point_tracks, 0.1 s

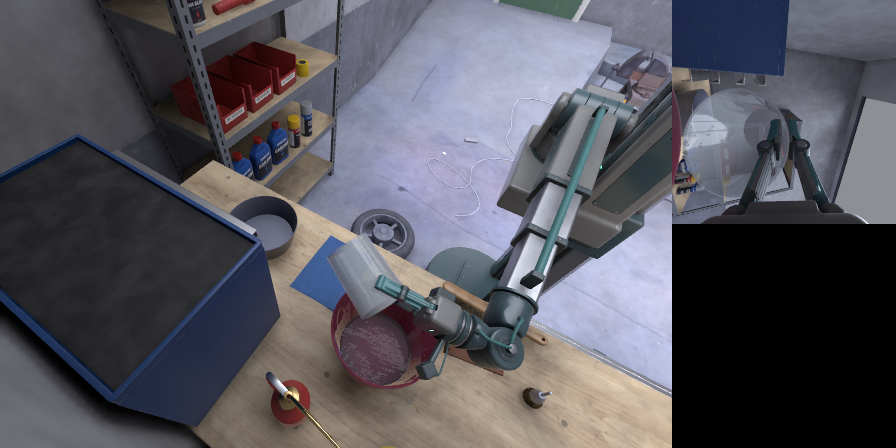R 81 108 545, -87 -49 -3, 24 -36 -90, 6. Base. Camera 1628, 5 -60 -80
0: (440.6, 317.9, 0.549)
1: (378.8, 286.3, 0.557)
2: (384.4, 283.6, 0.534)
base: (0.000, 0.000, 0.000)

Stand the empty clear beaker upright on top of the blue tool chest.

0: (440.6, 317.9, 0.549)
1: (379.4, 285.9, 0.554)
2: (383.8, 283.8, 0.536)
